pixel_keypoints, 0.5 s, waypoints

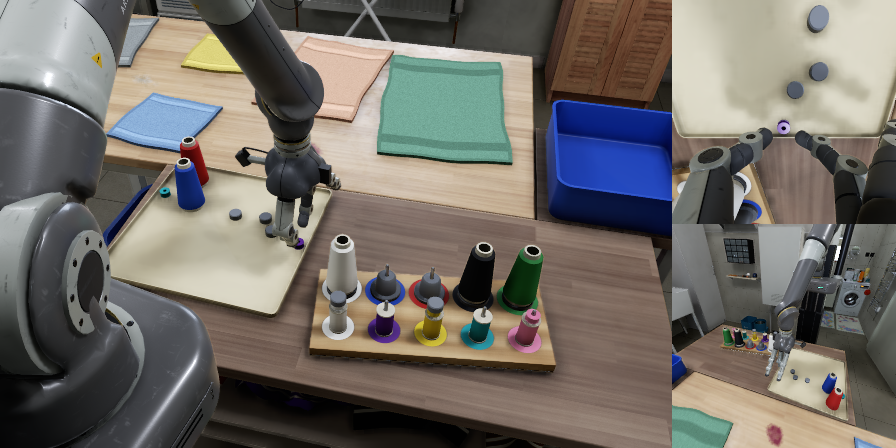R -70 5 1093, 0 73 68, 33 -64 69, 30, tips 0 -28 176, 30 125 157, 0 25 178, -30 124 157. Base. Camera 1620, 0 -73 -68

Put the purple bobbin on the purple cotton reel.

R459442517458528518466505513t500504500i500499500m500496500r500500500 B500500500
